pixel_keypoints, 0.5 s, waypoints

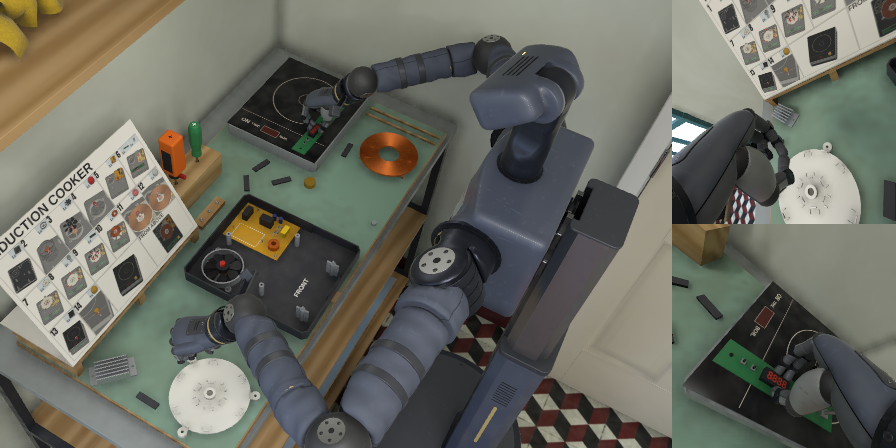R -51 -253 1919, -8 61 79, -87 -43 24, 13, tips 15 34 124, 24 62 125, 6 61 125, -10 40 62, -21 40 56. L -269 243 1419, -8 61 79, 98 18 -5, 0, tips 18 -39 106, 19 -51 107, 7 -44 68, -10 -41 61, -22 -41 55. Base. Camera 2253, 8 -61 -79

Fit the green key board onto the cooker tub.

R483299493483353494476348492t502519492i499492497m499489495r500501495l500501497 L356639500368688500355684500t500499499i501502499m500500500r500500500l501500500 B500500500
